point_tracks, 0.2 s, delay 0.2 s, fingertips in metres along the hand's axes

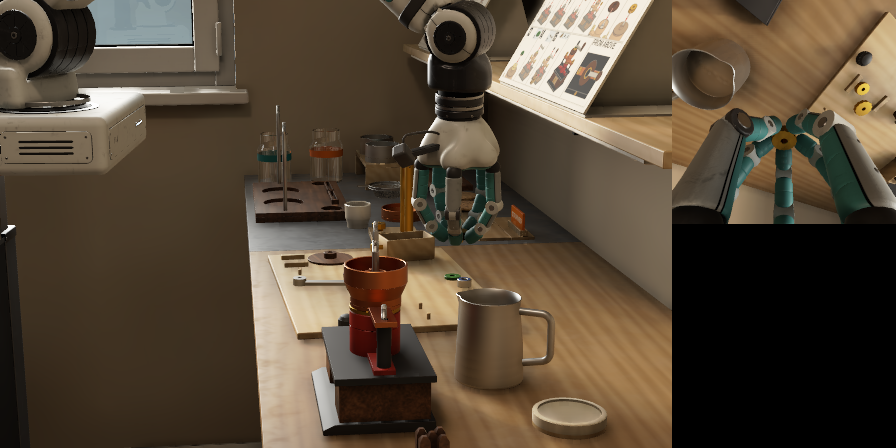R 155 7 1404, 2 95 33, 22 -32 92, 21, tips 0 -18 146, 17 -6 146, 11 15 146, -11 15 146, -17 -6 147. Base. Camera 488, -1 -97 -22
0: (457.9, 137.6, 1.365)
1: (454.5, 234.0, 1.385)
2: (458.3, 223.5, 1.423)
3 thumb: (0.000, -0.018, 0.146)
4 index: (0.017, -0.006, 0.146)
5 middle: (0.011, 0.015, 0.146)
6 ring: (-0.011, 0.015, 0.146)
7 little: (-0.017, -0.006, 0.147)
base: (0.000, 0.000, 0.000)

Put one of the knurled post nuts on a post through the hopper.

0: (451.5, 113.0, 1.252)
1: (448.8, 216.0, 1.281)
2: (448.3, 208.8, 1.305)
3 thumb: (0.000, -0.010, 0.143)
4 index: (0.006, -0.002, 0.141)
5 middle: (0.003, 0.006, 0.140)
6 ring: (-0.004, 0.005, 0.141)
7 little: (-0.003, -0.003, 0.139)
